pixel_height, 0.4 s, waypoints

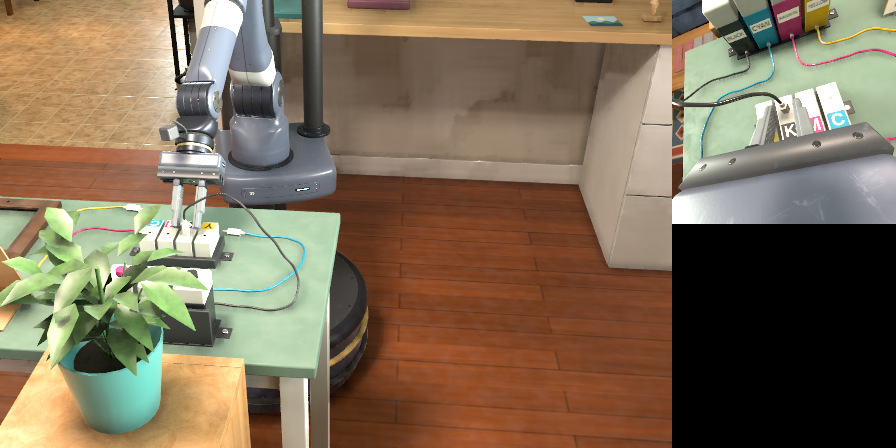R -261 728 1165, -6 72 -70, -100 0 9, 26. Base. Camera 802, 0 53 85, 100 0 0

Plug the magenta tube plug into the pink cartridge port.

R182202097523523495500 B500500500
